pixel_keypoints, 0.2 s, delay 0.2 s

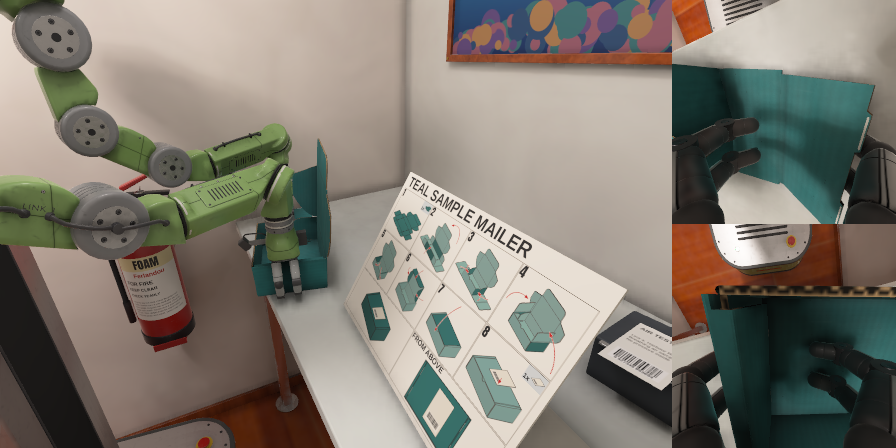R -107 141 878, 7 89 45, -17 -43 88, 50, tips 18 -33 131, 18 33 131, -18 33 132, -18 -33 132. L -145 11 1137, 10 98 18, -12 -16 98, 50, tips 19 33 132, 18 -33 132, -18 -33 132, -18 33 132. Base. Camera 490, -7 -91 -42

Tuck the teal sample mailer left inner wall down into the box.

R444529504452609503450586497t500500500i500500503m500499501r500504499 L443428466449490458449493463t500500500i500500500m500500500r500501500 B500500500
